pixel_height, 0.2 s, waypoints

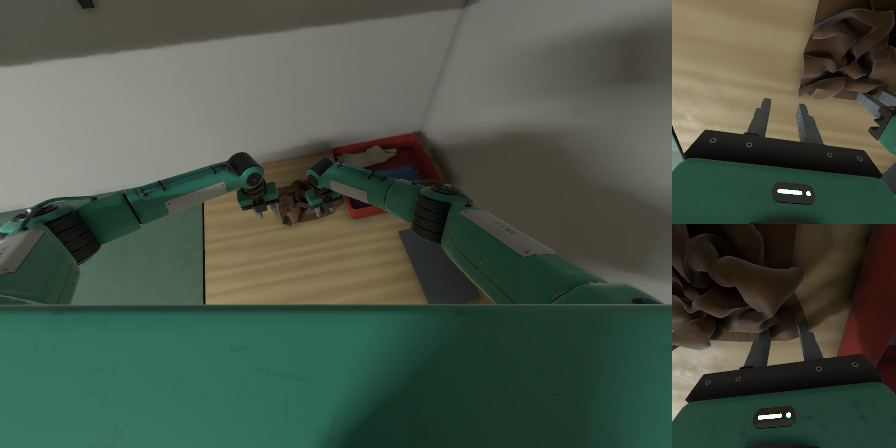R -39 801 512, 0 100 0, 91 0 41, 39. L -219 723 453, 5 100 1, 97 -5 24, 37. Base. Head 0 60. Camera 816, 0 87 50, 100 0 0

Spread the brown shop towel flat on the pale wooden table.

R324210012 L267212093 B500500500 E500500
